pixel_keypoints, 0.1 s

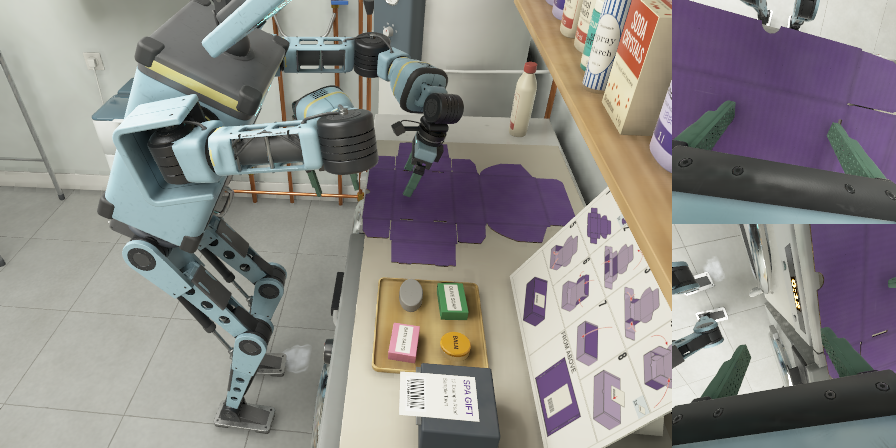R 3 -89 1299, 27 78 56, 96 -15 -26, 84. L 187 -117 1361, -30 72 63, 13 -62 78, 110. Base. Camera 1631, -3 -79 -61

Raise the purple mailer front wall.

R501386493494455494535444493 L606370493589409494590451494 B500500500
